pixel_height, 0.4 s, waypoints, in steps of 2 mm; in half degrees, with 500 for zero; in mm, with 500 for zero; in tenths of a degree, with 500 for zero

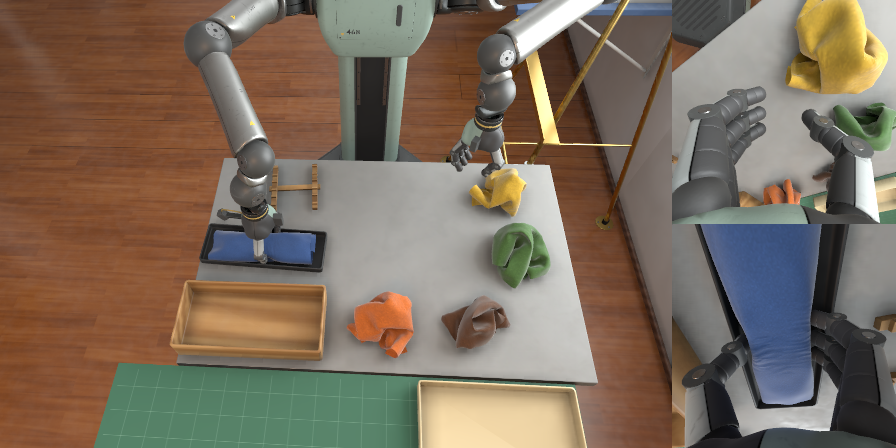R -213 1061 632, 0 100 3, 8 -3 100, 61, tips 0 -44 145, 23 33 147, 0 34 146, -23 36 146. L 307 956 779, 1 100 -1, 79 -1 -61, 39, tips 0 29 145, 23 -28 147, 0 -28 147, -23 -28 147. Base. Camera 1870, -3 84 54, 100 4 0

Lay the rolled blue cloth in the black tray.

R265243403500500500485t500527495i500486497m500486497r500485497 L474164457500500500499t500500500i500500500m500500500r500500500
